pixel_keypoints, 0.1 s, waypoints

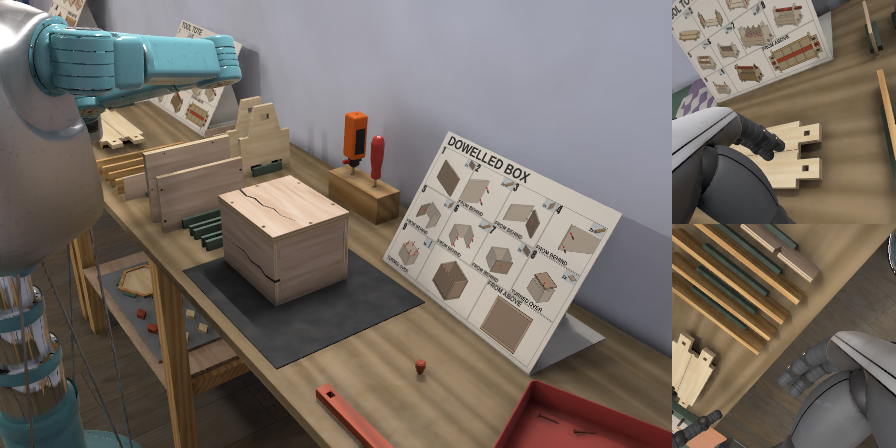R -590 -255 1557, -48 -42 77, -2 88 48, 68, tips 16 5 124, 21 89 126, 4 88 126. L -647 -315 1778, -5 93 36, -30 33 -89, 96, tips 15 12 123, 21 -104 125, 4 -106 125. Base. Camera 739, 1 -88 -48

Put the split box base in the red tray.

R258341490245288489251347492t501500500i500500500m500500500 L254238492245311493271302490t500500501i500499500m500499500 B500500500
